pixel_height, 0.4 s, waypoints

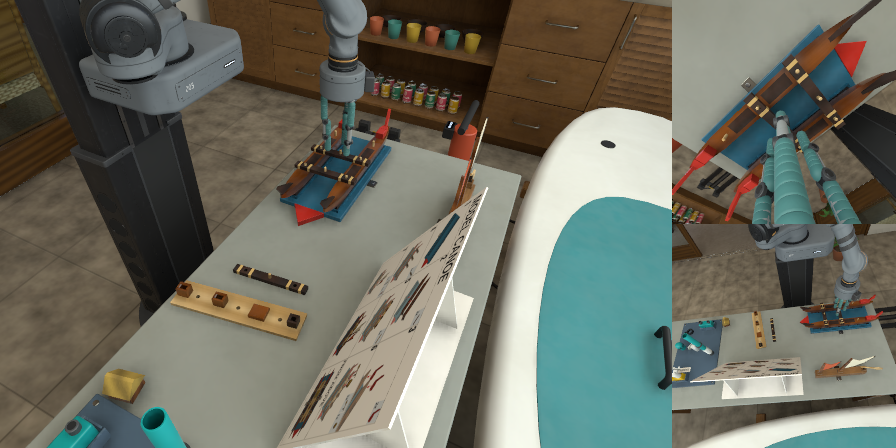R 23 588 918, 0 100 0, -43 0 -91, 42. Base. Camera 685, 2 68 73, 100 -2 0

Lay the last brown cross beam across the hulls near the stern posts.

R326149128500500500505 B500500500
